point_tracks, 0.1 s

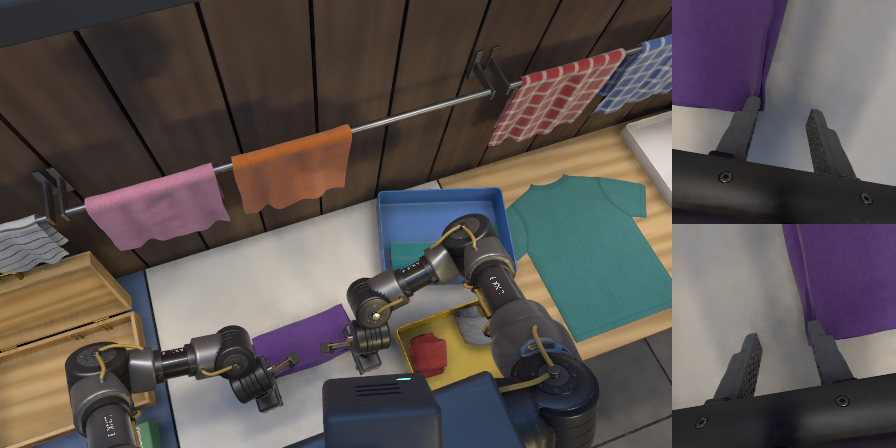R 49 322 1220, -10 45 89, -37 -85 38, 44. L -150 389 1189, 9 38 92, 37 85 -38, 44. Camera 1284, 0 -42 -91
0: (362.3, 343.4, 1.114)
1: (359.9, 367.3, 1.208)
2: (349.9, 342.6, 1.233)
10: (260.6, 382.3, 1.079)
11: (276.3, 399.8, 1.177)
12: (267.8, 373.7, 1.201)

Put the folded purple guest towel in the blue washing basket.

0: (360.0, 339.5, 1.115)
1: (358.2, 363.7, 1.209)
2: (348.2, 339.1, 1.234)
10: (259.5, 378.2, 1.080)
11: (275.3, 396.1, 1.178)
12: (266.8, 370.1, 1.203)
